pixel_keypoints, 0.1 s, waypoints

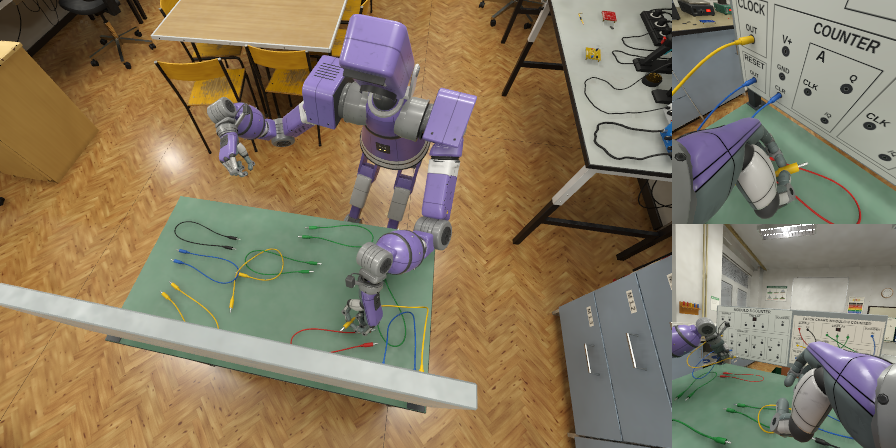R -274 -159 1005, 51 75 42, -20 57 -79, 10, tips 18 29 106, 18 65 108, 6 43 74, -10 40 66. L 36 276 879, -59 53 61, -61 -78 8, 1, tips 18 -34 107, 19 -55 109, 6 -45 63, -10 -43 56. Base. Camera 1018, -4 -49 -87

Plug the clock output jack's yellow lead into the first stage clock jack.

R389376500415420503410428496t500499501i500501500m500500500r500500500 L547621489515646481518650485t503477485i505521483m500500500r500501500 B500500500
